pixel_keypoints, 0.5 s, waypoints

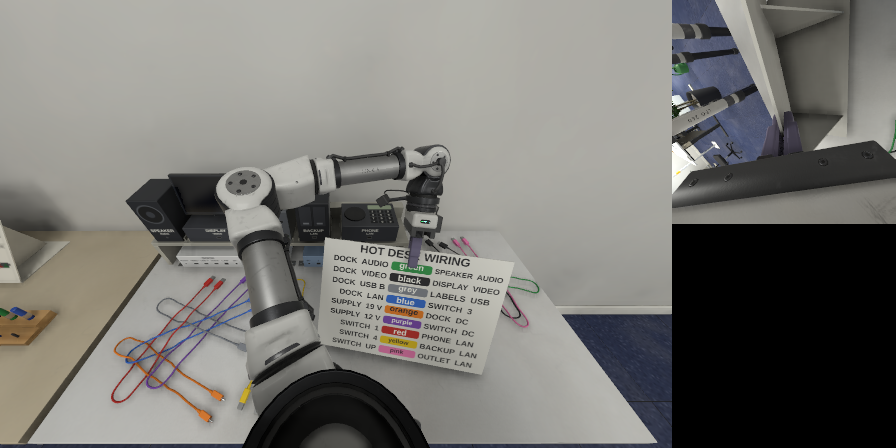R 177 87 521, -7 97 23, 15 -22 96, 3. Base. Head 0 43. Camera 673, 0 -73 -68

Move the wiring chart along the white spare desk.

R599514362592602370591596362 B500500500
